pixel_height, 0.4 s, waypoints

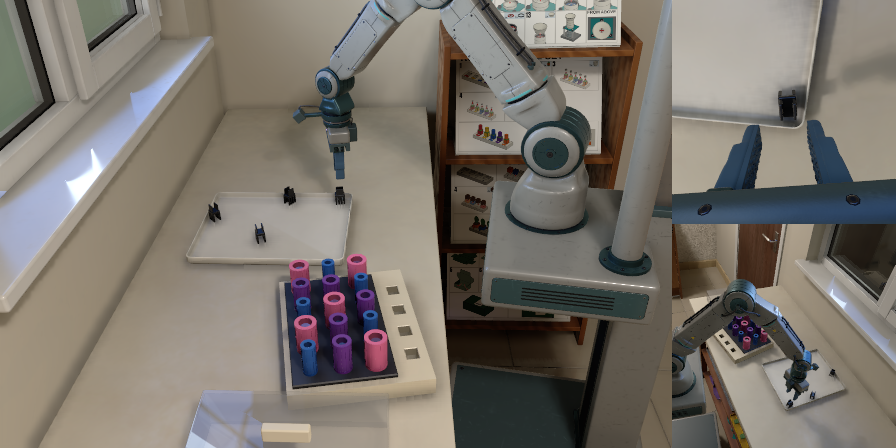R -27 743 1431, 0 100 -1, -9 1 100, 37. Base. Camera 841, -2 53 85, 100 5 0

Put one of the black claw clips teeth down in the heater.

R339186048500501500500 B500500500
